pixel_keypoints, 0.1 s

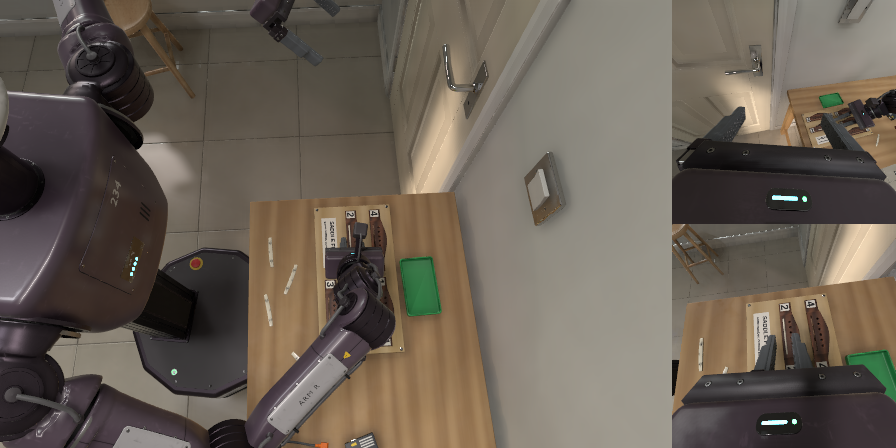R 33 42 934, -2 -35 94, 100 -1 2, 22. L -22 -333 757, 75 43 51, -25 89 -39, 110. Camera 971, 0 -35 -94

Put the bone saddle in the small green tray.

R519551521505522521524520521 L430144500477255500496175500
